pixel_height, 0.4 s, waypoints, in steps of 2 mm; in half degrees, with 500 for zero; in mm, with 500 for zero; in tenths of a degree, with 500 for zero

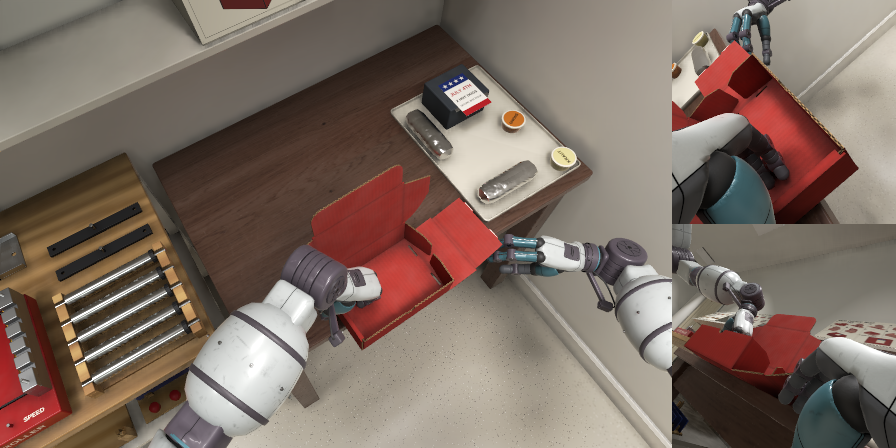R 323 1032 430, -84 53 13, -53 -85 7, 62, tips 22 17 153, 30 99 155, 6 99 155. L -30 969 312, -30 95 -2, -84 -28 -47, 62, tips 21 -17 153, 30 -99 154, 5 -99 154. Base. Camera 1754, -4 89 46, 100 5 0

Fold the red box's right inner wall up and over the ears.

R499250397498495483501t500500500i500500500m500500500 L344307388499500502511t500500500i501478500m500500500 B500500500
